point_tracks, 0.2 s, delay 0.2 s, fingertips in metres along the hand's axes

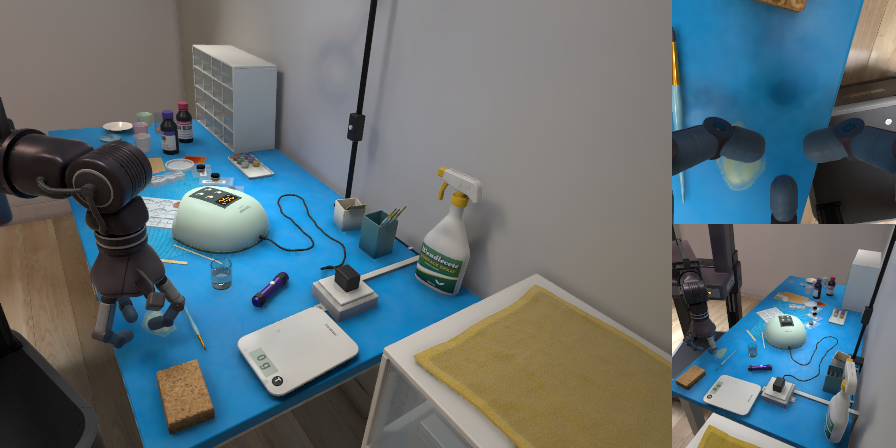R -292 155 619, -11 86 50, -97 3 -25, 27, tips 0 -22 133, 19 11 133, -19 11 133. Camera 1170, 11 -86 -50
0: (125.7, 261.8, 0.559)
1: (154.5, 326.4, 0.625)
2: (119.8, 329.3, 0.613)
3 thumb: (0.000, -0.022, 0.133)
4 index: (0.019, 0.011, 0.133)
5 middle: (-0.019, 0.011, 0.133)

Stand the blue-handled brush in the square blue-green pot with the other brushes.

0: (147.7, 260.7, 0.566)
1: (173.8, 323.3, 0.635)
2: (139.8, 328.9, 0.618)
